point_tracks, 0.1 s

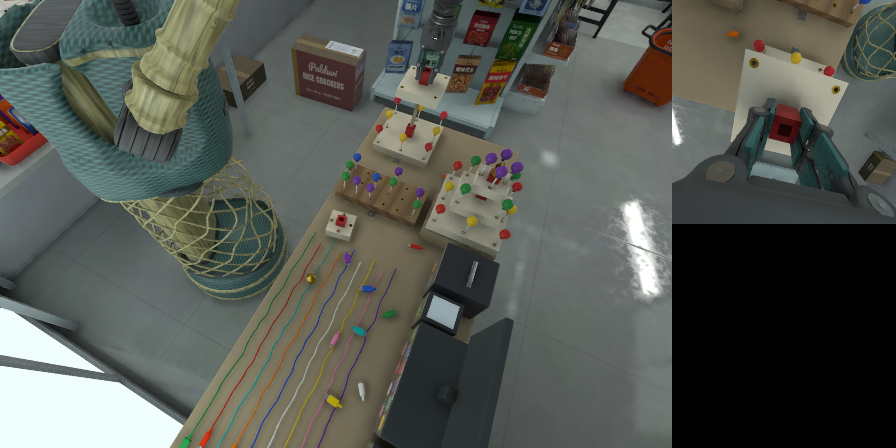R 280 -466 977, -2 51 86, -89 -39 21, 29. Base. Camera 1704, 2 -51 -86
0: (437.8, 31.4, 0.874)
1: (433.7, 73.7, 0.972)
2: (418.7, 69.1, 0.982)
base: (0.000, 0.000, 0.000)

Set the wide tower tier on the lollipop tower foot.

0: (437.9, 31.7, 0.875)
1: (428.9, 72.7, 0.976)
2: (422.7, 70.7, 0.980)
